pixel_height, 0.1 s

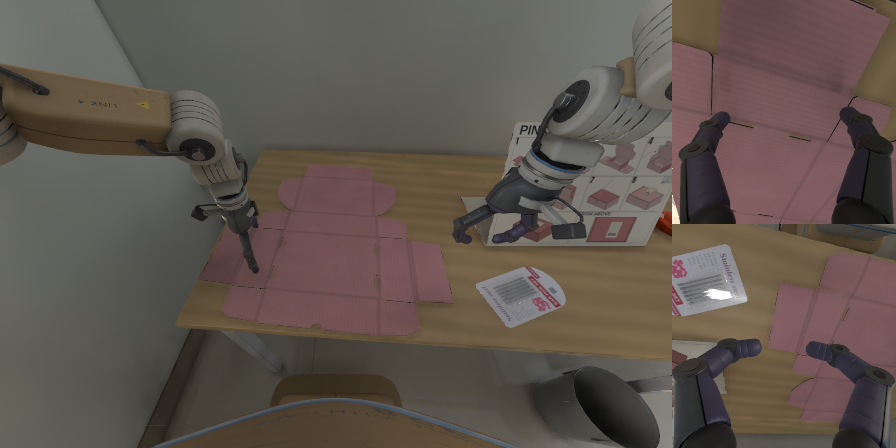R 259 336 246, -7 100 0, -99 -7 -8, 42, tips 0 -30 130, 0 29 131. L -200 459 330, 1 100 0, -23 0 97, 120, tips 0 69 146, 0 -68 147. Base. Head 0 49. Camera 504, 0 76 65, 100 0 0

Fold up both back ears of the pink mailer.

R470239158503501501499t500500501i500500500 L254240044501489497481t500490500i500511500 B500500500 E500500
